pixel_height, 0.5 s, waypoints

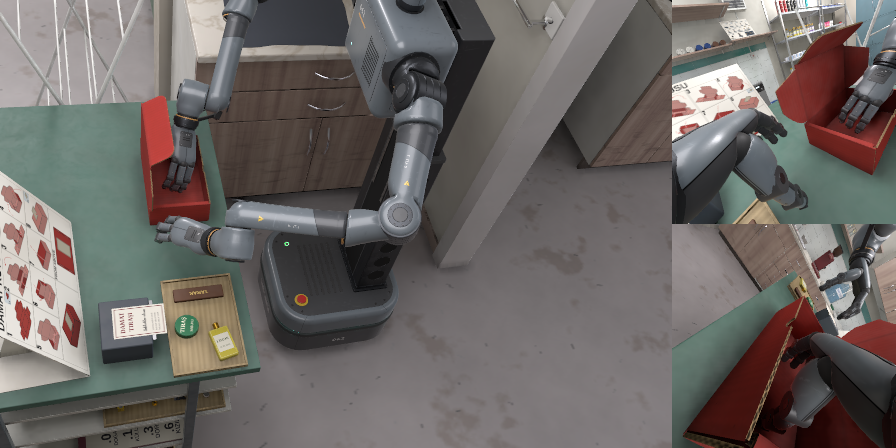R -124 1558 1252, -32 94 -11, 22 -4 -97, 80, tips 17 -1 123, 28 95 125, 6 95 125, -17 95 121. L -69 1463 993, -11 91 39, 96 20 -20, 84, tips 17 3 124, 28 -96 125, 6 -97 125, -17 -97 122. Base. Camera 1580, 16 79 59, 98 -20 0

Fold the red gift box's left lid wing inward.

R175172024500500500501t500500500i500500500m500500500r500500500 L185234117500500500501t501500500i500500500m500500500r500500500 B500500500
